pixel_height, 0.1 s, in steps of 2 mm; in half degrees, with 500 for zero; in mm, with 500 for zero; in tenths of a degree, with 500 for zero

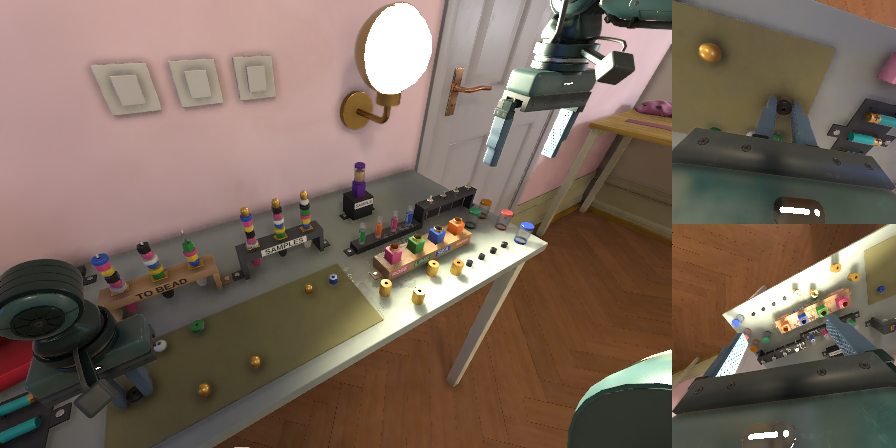R 303 176 436, 0 100 0, -96 0 -30, 110. L -291 431 182, 0 100 1, -86 1 -51, 21. Base. Camera 1208, 0 59 81, 100 0 0

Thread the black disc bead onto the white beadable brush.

L129388392500500500479 B500500500
